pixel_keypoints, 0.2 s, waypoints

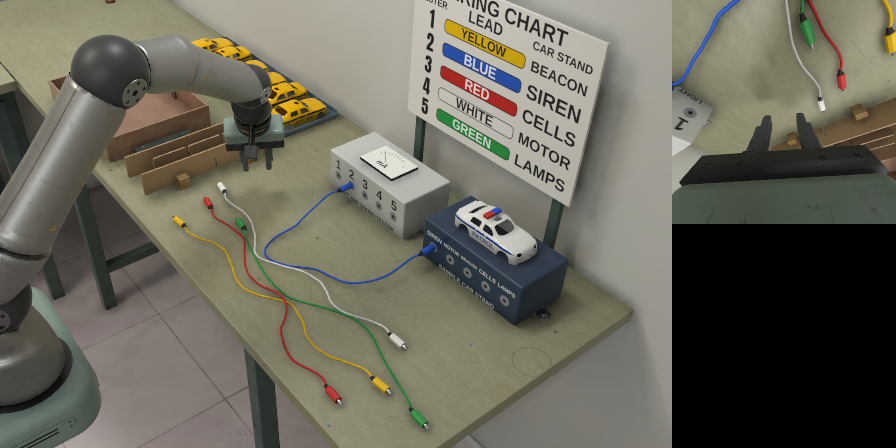R -159 -122 1492, -3 54 84, -99 8 -9, 35. Camera 919, 0 -78 -62

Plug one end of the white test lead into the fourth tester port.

R405354504419407507392413502
